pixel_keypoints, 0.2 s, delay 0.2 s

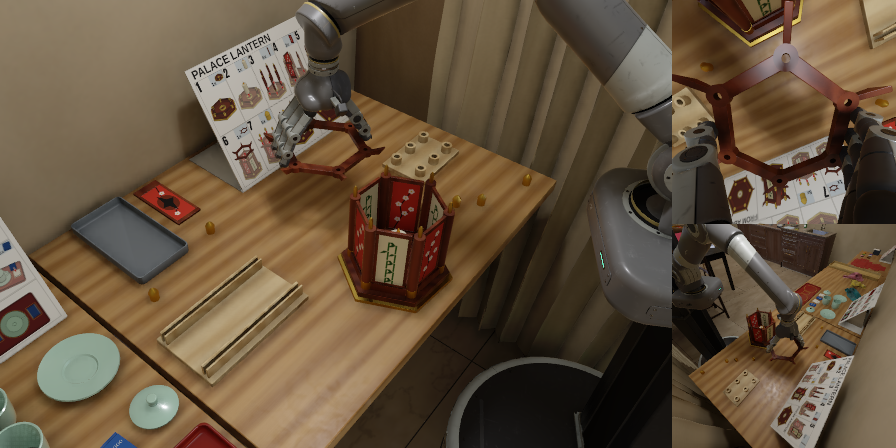R -29 -175 1325, -3 72 69, -94 22 -27, 152, tips 0 -100 172, 30 93 177, 0 93 176, -30 93 177. Base. Camera 969, 2 -72 -69

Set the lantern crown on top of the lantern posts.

R509284428547352432466375433t500519508i500490504m500491504r500490504 B500500500
